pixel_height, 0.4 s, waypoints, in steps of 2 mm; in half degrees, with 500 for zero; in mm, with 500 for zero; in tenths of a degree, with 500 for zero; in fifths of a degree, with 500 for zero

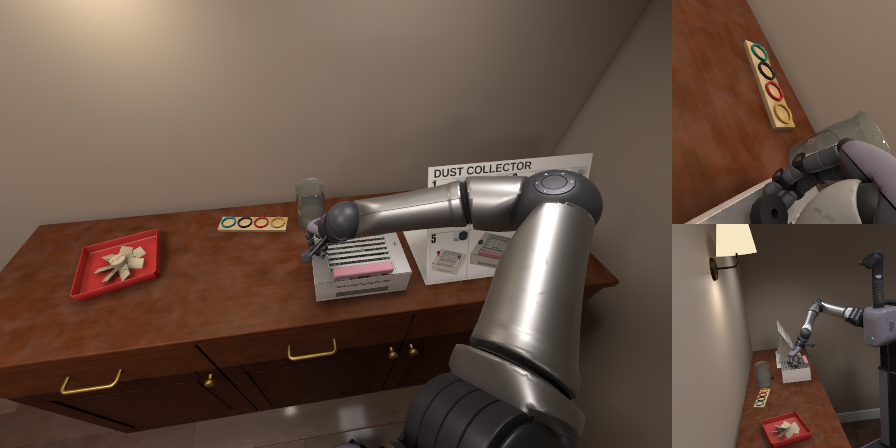R -43 528 427, 0 100 0, -52 0 86, 22, tips 13 20 105, 21 54 106, 5 56 105, -8 34 55. Base. Head -33 46. Camera 1484, 0 72 70, 100 0 0

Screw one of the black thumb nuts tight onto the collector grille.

R318249478499548499483t501513497i498491497m500495498r500500497 B500500500
